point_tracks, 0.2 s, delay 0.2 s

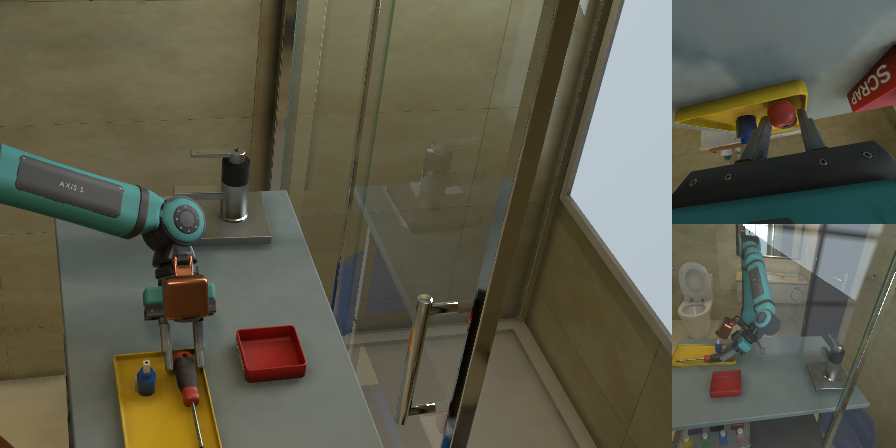R -241 219 1757, 11 97 -20, 97 -6 25, 37. Base. Camera 2104, 11 -81 -58
0: (177.1, 286.6, 1.781)
1: (165.0, 362.5, 1.750)
2: (201.2, 359.3, 1.765)
base: (0.000, 0.000, 0.000)

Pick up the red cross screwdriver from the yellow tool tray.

0: (177.2, 292.7, 1.783)
1: (165.2, 368.6, 1.752)
2: (201.3, 365.4, 1.766)
